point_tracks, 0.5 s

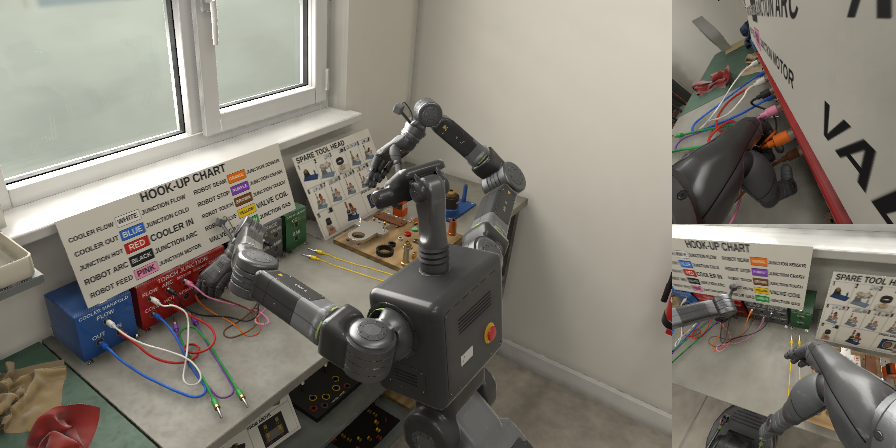R 134 -119 1598, -16 97 -16, -71 0 70, 96, tips 15 -12 123, 21 106 124, 4 106 125, -13 107 122, -28 104 102. L -356 200 1623, -23 77 60, 64 -35 68, 9, tips 18 -30 106, 18 -64 107, 6 -44 73, -10 -41 62, -21 -39 59. Base. Camera 974, 2 -88 -47
0: (389.6, 139.2, 1.617)
1: (399.7, 179.2, 1.557)
2: (367.6, 181.2, 1.638)
3: (0.015, -0.012, 0.123)
4: (0.021, 0.106, 0.124)
5: (0.004, 0.106, 0.125)
6: (-0.013, 0.107, 0.122)
7: (-0.028, 0.104, 0.102)
10: (213.3, 262.9, 1.551)
11: (213.2, 291.5, 1.633)
12: (205.0, 296.0, 1.613)
13: (0.018, -0.030, 0.106)
14: (0.018, -0.064, 0.107)
15: (0.006, -0.044, 0.073)
16: (-0.010, -0.041, 0.062)
17: (-0.021, -0.039, 0.059)
base: (0.000, 0.000, 0.000)

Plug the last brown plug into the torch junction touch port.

0: (389.5, 139.2, 1.616)
1: (399.6, 179.2, 1.557)
2: (367.5, 181.2, 1.638)
10: (219.6, 257.1, 1.524)
11: (218.1, 286.8, 1.605)
12: (210.3, 291.7, 1.583)
13: (0.017, -0.030, 0.106)
14: (0.017, -0.067, 0.108)
15: (0.007, -0.043, 0.074)
16: (-0.010, -0.041, 0.065)
